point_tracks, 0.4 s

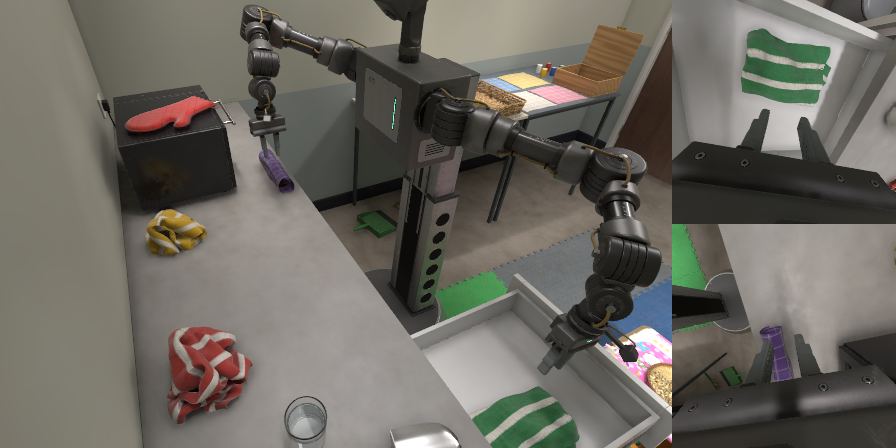R -217 -240 1347, 7 87 49, -90 27 -34, 30. L 468 306 862, -23 82 52, -88 6 -48, 40. Camera 1739, 0 -78 -63
0: (265.4, 117.0, 1.288)
1: (278.0, 150.8, 1.355)
2: (263.9, 153.9, 1.339)
10: (581.2, 326.2, 0.799)
11: (541.9, 367.4, 0.847)
12: (559.0, 361.0, 0.876)

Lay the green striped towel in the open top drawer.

10: (582.3, 330.0, 0.803)
11: (538.1, 372.8, 0.843)
12: (565.5, 362.1, 0.889)
